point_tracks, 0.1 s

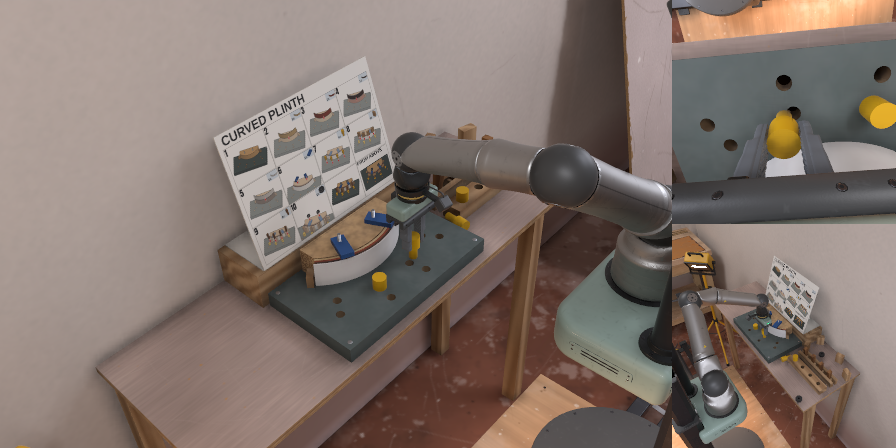R 163 35 1561, 8 77 63, -70 49 -52, 28. Base. Camera 1958, -7 -78 -63
0: (411.2, 194.0, 1.486)
1: (419.2, 233.6, 1.574)
2: (404.5, 245.1, 1.549)
base: (0.000, 0.000, 0.000)

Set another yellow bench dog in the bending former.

0: (407.8, 197.8, 1.482)
1: (411.5, 240.7, 1.563)
2: (405.4, 245.5, 1.552)
